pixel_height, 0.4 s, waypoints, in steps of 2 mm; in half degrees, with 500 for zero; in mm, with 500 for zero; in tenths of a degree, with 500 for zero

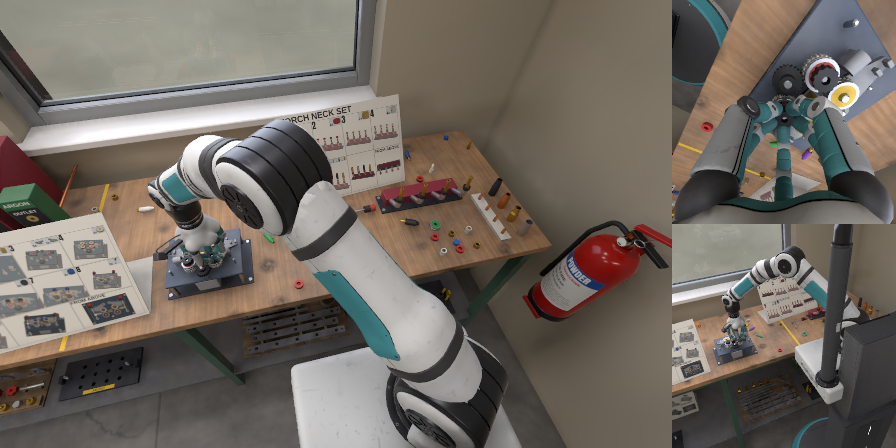R -332 726 449, 0 100 0, 2 0 100, 18, tips 0 -17 147, 16 -5 146, 11 14 147, -11 14 146, -16 -5 146. Base. Camera 1694, 0 80 61, 100 0 0

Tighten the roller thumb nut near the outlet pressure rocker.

R210253484500530501485t500521487i473509482m481477480r518478482l526508482 B500500500
